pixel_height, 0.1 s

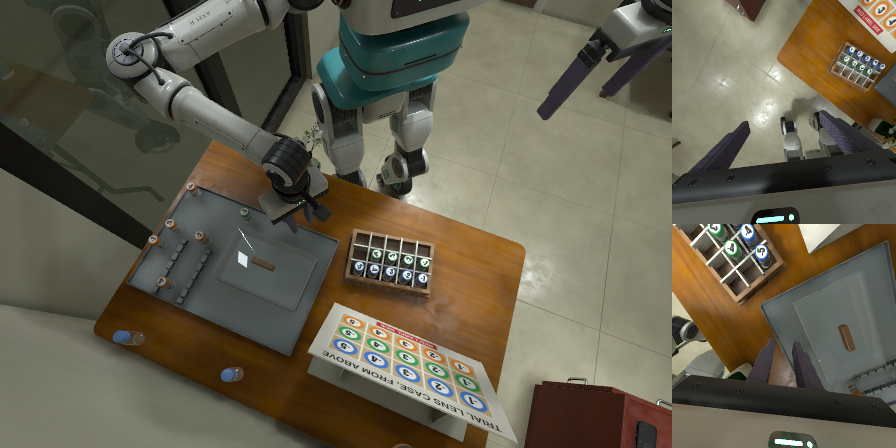R -75 744 300, 0 100 0, -83 0 -56, 32. L 424 472 422, 0 100 0, -93 0 -38, 128. Base. Camera 852, 1 93 37, 100 -1 0

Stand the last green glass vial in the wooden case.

R280215108500500500500 L579097379500500500500 B500500500
